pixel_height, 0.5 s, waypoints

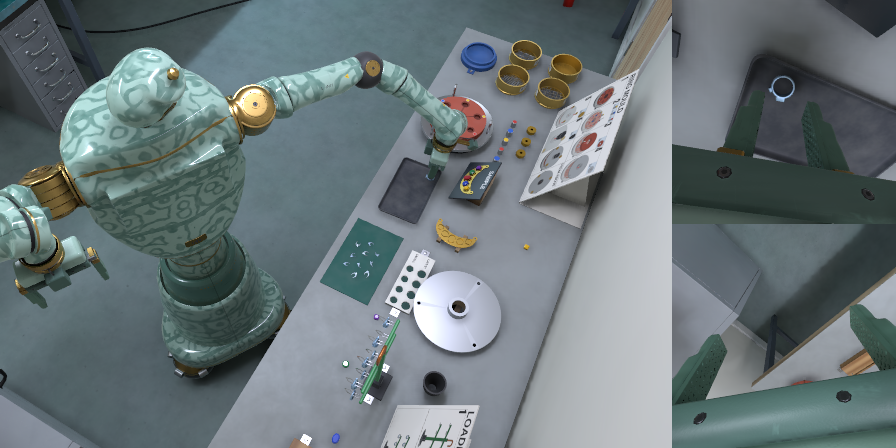R -494 1004 464, 0 100 0, 87 0 50, 110. L 309 1401 1046, -8 100 2, -26 0 -96, 35. Base. Camera 1454, 1 86 52, 100 -1 0

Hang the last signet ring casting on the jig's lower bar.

R072286449 L431174018501499500500 B500500500
